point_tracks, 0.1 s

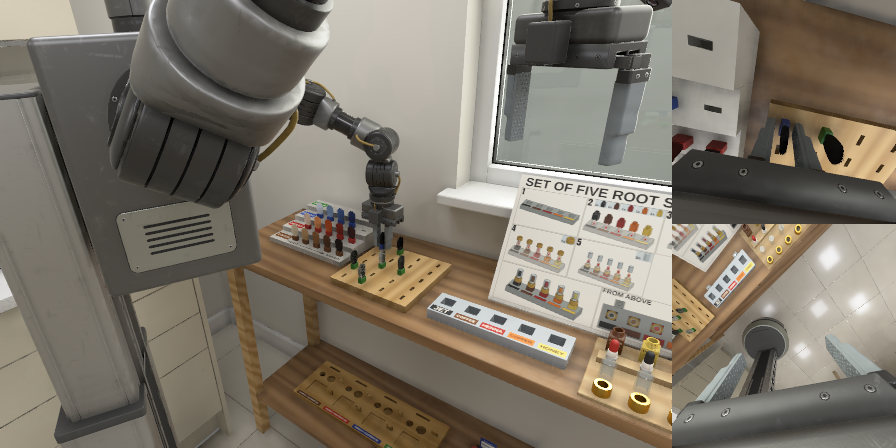R 232 -89 438, 6 91 41, 38 36 -85, 110. L 133 55 1193, 6 91 41, 76 23 -61, 25. Base. Camera 584, -6 -91 -41
0: (577.5, 10.1, 0.389)
1: (510.8, 128.1, 0.493)
2: (616.2, 151.7, 0.383)
10: (381.3, 203.1, 1.143)
11: (388.4, 244.2, 1.179)
12: (375.3, 240.2, 1.206)
base: (0.000, 0.000, 0.000)

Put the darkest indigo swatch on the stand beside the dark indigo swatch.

0: (577.7, 10.3, 0.389)
1: (511.0, 128.2, 0.494)
2: (616.4, 151.9, 0.383)
10: (381.2, 203.2, 1.143)
11: (384.7, 243.2, 1.187)
12: (378.8, 241.4, 1.199)
